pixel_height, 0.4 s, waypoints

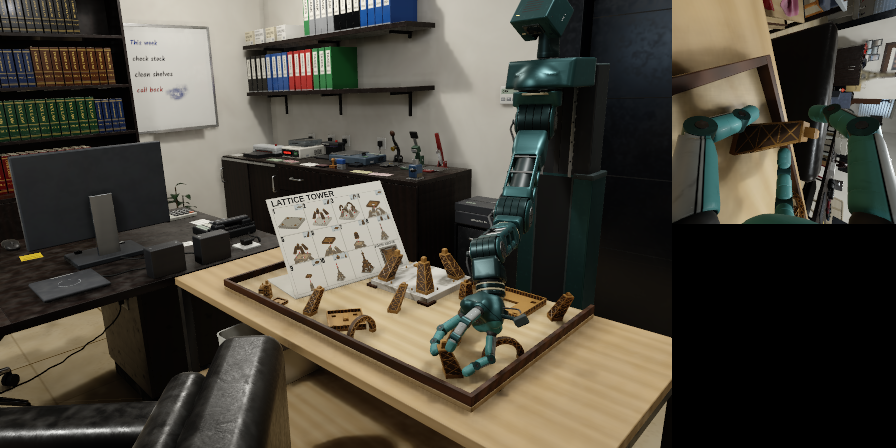R 207 527 912, -67 50 -55, -70 -67 25, 67, tips 0 -42 152, 36 21 153, -36 21 153. Base. Camera 594, -1 26 96, 100 4 0

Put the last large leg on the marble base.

R451354067500500500489t500505500i495497500m505497500 B500500500
